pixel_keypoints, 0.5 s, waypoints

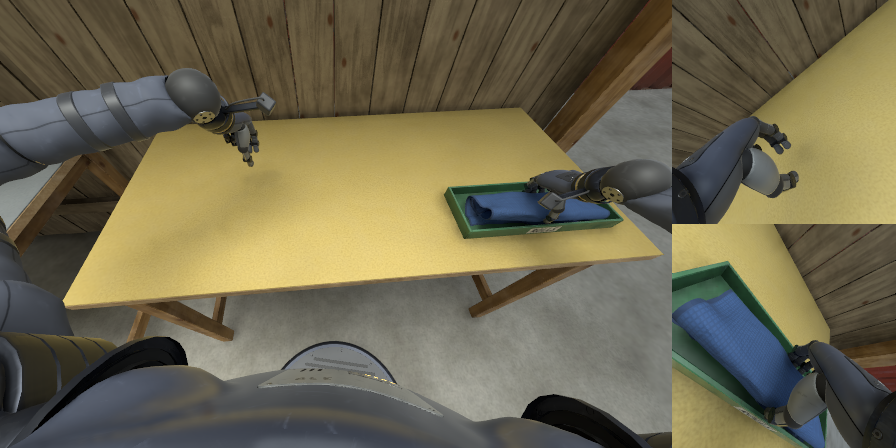R 512 -45 592, 31 52 79, -11 -81 58, 65, tips 16 6 124, 21 86 125, 4 86 125, -13 85 122, -27 82 109. L -210 -172 578, 0 56 83, 8 82 -56, 34, tips 15 -22 124, 23 -72 125, 6 -71 125, -10 -40 66, -22 -39 60. Base. Camera 1314, 0 -56 -83

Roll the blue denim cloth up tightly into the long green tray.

R706425564695484570681454547t500526497i500486499m501494499r500497500l500500500 L397324499413408495416383503t500500500i500500500m500500500r500500500l500500500 B500500500
